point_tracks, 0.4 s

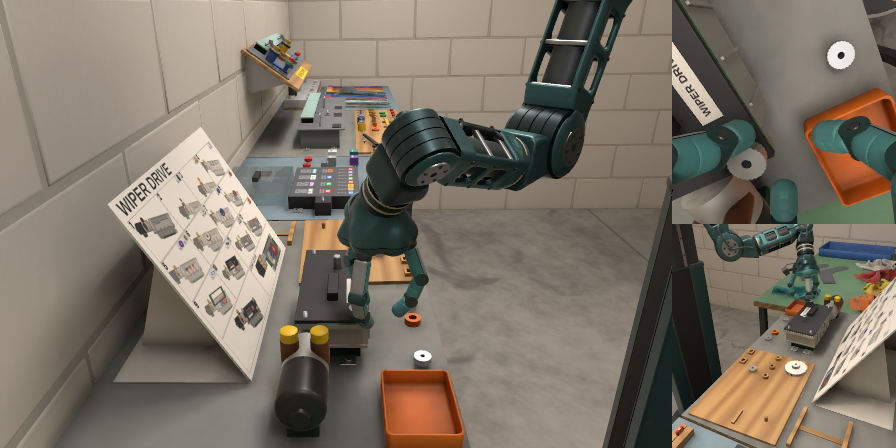R 54 110 688, 1 92 39, 52 32 -79, 41, tips 0 -29 153, 25 14 152, -25 14 153. Base. Camera 1329, -2 -92 -39
0: (377.1, 222.5, 0.642)
1: (362.4, 295.6, 0.712)
2: (389.2, 316.3, 0.664)
3: (0.000, -0.029, 0.153)
4: (0.025, 0.014, 0.152)
5: (-0.025, 0.014, 0.153)
base: (0.000, 0.000, 0.000)

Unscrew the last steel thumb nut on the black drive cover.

0: (369.9, 222.9, 0.643)
1: (348.6, 301.3, 0.701)
2: (391.2, 310.3, 0.678)
3: (0.000, -0.028, 0.152)
